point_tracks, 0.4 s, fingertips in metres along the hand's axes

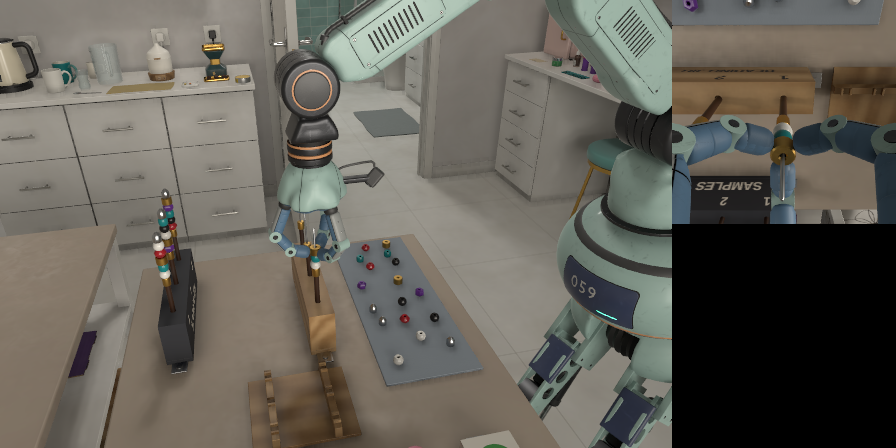R -30 46 763, 3 88 48, -32 47 -83, 16, tips 0 -17 132, 14 8 132, -14 7 132. Base. Camera 562, -3 -88 -48
0: (310.6, 179.3, 0.705)
1: (319.0, 247.7, 0.778)
2: (310.4, 260.4, 0.748)
3 thumb: (0.000, -0.017, 0.132)
4 index: (0.014, 0.008, 0.132)
5 middle: (-0.014, 0.007, 0.132)
base: (0.000, 0.000, 0.000)

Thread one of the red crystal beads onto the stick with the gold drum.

0: (309.9, 166.7, 0.696)
1: (319.5, 235.6, 0.773)
2: (308.6, 251.2, 0.735)
3 thumb: (0.000, -0.021, 0.132)
4 index: (0.018, 0.010, 0.132)
5 middle: (-0.018, 0.010, 0.132)
